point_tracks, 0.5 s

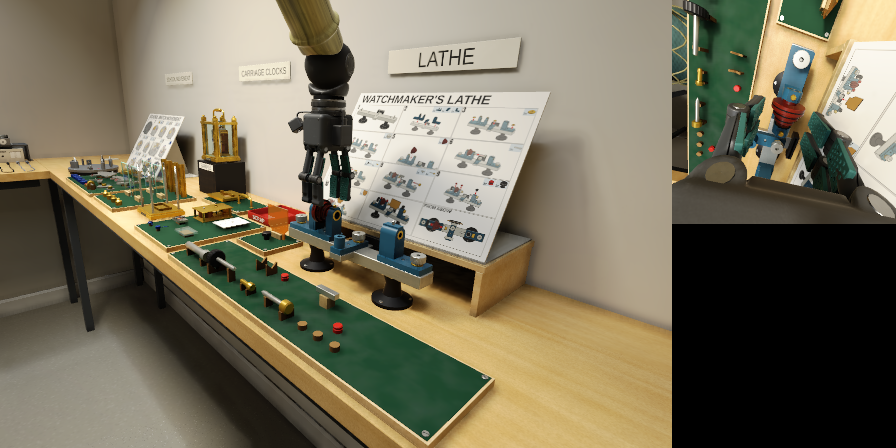R -18 -60 740, -3 96 29, 73 -18 67, 59. Base. Camera 305, 3 -96 -29
0: (327.1, 128.4, 0.706)
1: (310.1, 194.8, 0.714)
2: (340.3, 189.7, 0.767)
base: (0.000, 0.000, 0.000)

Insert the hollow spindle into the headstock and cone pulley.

0: (286.7, 122.0, 0.700)
1: (275.8, 188.1, 0.717)
2: (298.1, 185.0, 0.752)
